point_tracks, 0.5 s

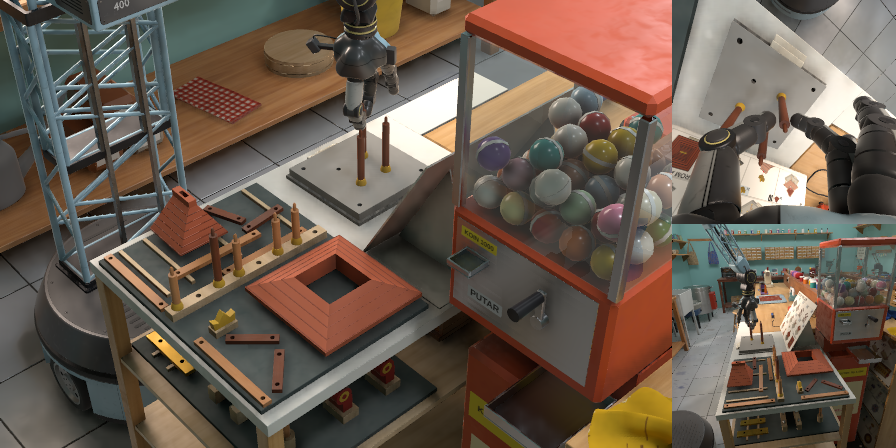R 52 -211 2001, 4 75 66, 32 -64 70, 19, tips 0 -23 175, 30 99 175, 0 19 178, -30 98 175. Camera 2041, -2 -79 -62
0: (360.5, 57.4, 1.922)
1: (359.1, 117.2, 1.987)
2: (365.4, 105.7, 2.014)
3: (0.000, -0.023, 0.175)
4: (0.030, 0.099, 0.175)
5: (0.000, 0.019, 0.178)
6: (-0.030, 0.098, 0.175)

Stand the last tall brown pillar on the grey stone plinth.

0: (353.5, 30.7, 1.869)
1: (351.6, 94.3, 1.931)
2: (359.5, 80.3, 1.965)
3: (0.000, -0.027, 0.176)
4: (0.030, 0.124, 0.157)
5: (0.000, 0.024, 0.178)
6: (-0.030, 0.124, 0.158)
